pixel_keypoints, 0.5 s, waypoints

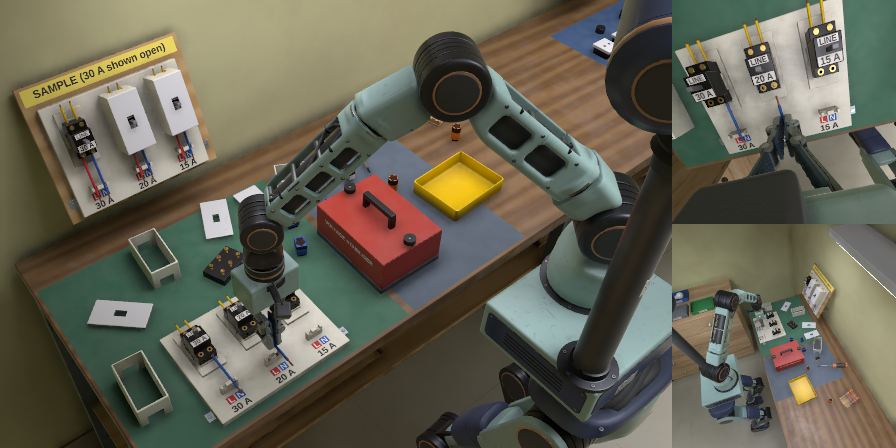R -114 197 1282, -1 70 71, 78 -44 44, 3. Base. Camera 1920, 1 -70 -71

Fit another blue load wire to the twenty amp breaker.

R432603504431672504440664502
